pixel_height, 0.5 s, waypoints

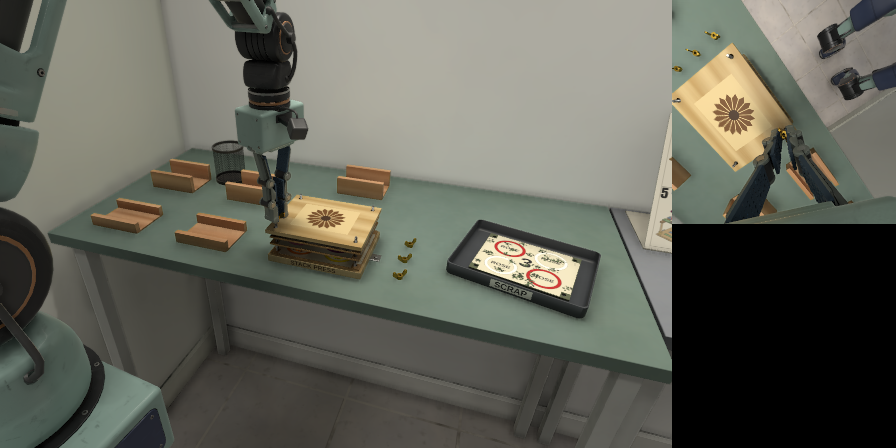R -101 373 688, 0 100 0, -62 0 -78, 10. Base. Camera 478, 1 51 86, 100 -1 0

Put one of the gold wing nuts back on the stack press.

R275214092500500500490 B500500500
